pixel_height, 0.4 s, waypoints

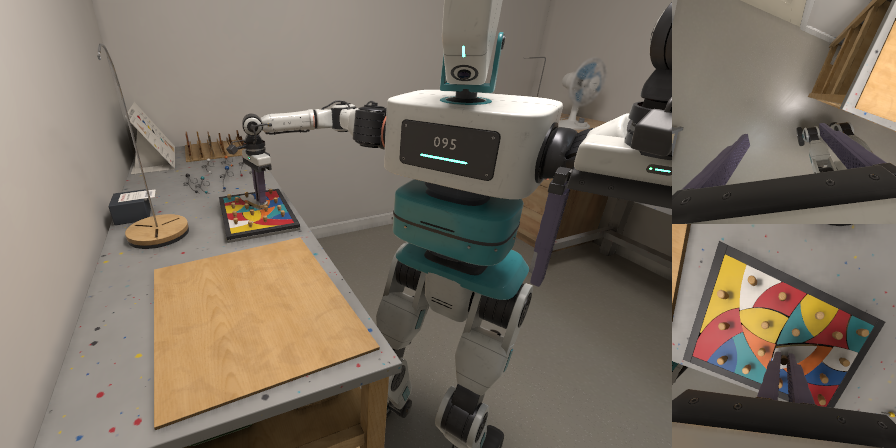R -274 516 1208, 0 100 0, -58 0 82, 12. L 296 262 328, 0 100 0, -78 0 63, 128. Base. Camera 573, -1 46 89, 100 2 0

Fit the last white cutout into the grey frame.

R260201043499501500488 L607294311 B500500500
